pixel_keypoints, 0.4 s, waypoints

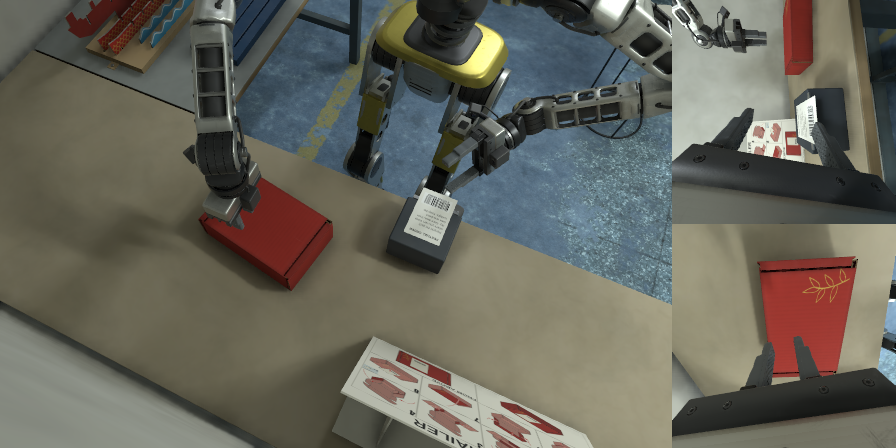R -177 -16 941, 1 43 90, 41 -82 39, 28. L 232 -101 1002, -81 58 -11, 25 50 83, 82. Base. Camera 990, -1 -43 -90

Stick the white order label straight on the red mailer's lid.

R394438500 L661375501617446501614404501
